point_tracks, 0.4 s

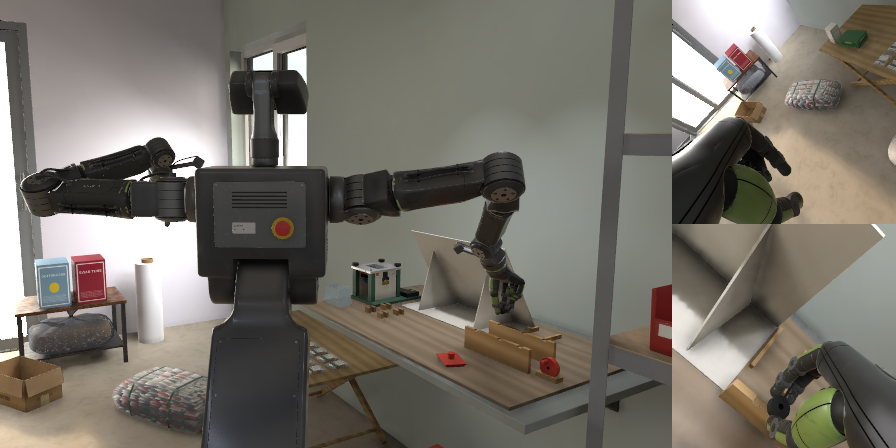R 458 233 1576, 0 99 15, 77 -10 63, 17, tips 14 31 124, 24 62 125, 6 63 125, -10 42 56, -22 41 51. L -485 -9 1632, -1 99 14, 32 14 -94, 9, tips 15 -29 124, 15 -64 125, 7 -44 74, -10 -40 66, -22 -39 60. Base. Camera 571, 0 -99 -14
0: (502.3, 264.9, 1.559)
1: (496.5, 308.6, 1.565)
2: (504.3, 306.1, 1.588)
3: (0.014, 0.031, 0.124)
4: (0.024, 0.062, 0.125)
5: (0.006, 0.063, 0.125)
6: (-0.010, 0.042, 0.056)
7: (-0.022, 0.041, 0.051)
10: (164.4, 177.9, 1.615)
11: (166.1, 220.5, 1.618)
12: (165.7, 219.1, 1.646)
13: (0.015, -0.029, 0.124)
14: (0.015, -0.064, 0.125)
15: (0.007, -0.044, 0.074)
16: (-0.010, -0.040, 0.066)
17: (-0.022, -0.039, 0.060)
base: (0.000, 0.000, 0.000)

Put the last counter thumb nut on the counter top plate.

0: (464.2, 252.3, 1.597)
1: (460.8, 294.7, 1.605)
2: (464.4, 293.2, 1.622)
3: (0.017, 0.045, 0.120)
4: (0.023, 0.055, 0.123)
5: (0.006, 0.058, 0.123)
6: (-0.011, 0.043, 0.056)
7: (-0.021, 0.041, 0.051)
10: (164.2, 177.9, 1.615)
11: (165.9, 220.5, 1.618)
12: (165.5, 219.2, 1.646)
13: (0.015, -0.030, 0.124)
17: (-0.022, -0.040, 0.059)
